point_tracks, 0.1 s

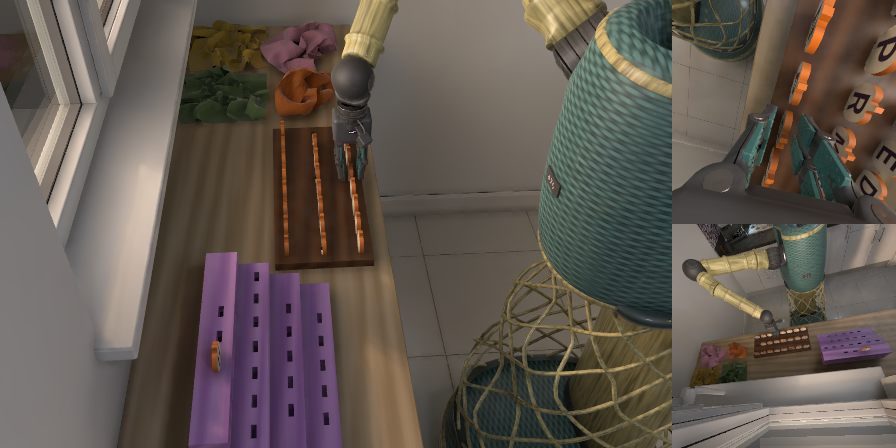R 33 -128 1547, -1 72 69, -100 5 -6, 30. Camera 1026, 1 -72 -69
0: (350.7, 122.2, 1.464)
1: (360.7, 165.6, 1.549)
2: (338.4, 166.6, 1.546)

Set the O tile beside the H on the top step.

0: (350.6, 122.4, 1.465)
1: (353.9, 166.0, 1.549)
2: (344.9, 166.4, 1.548)
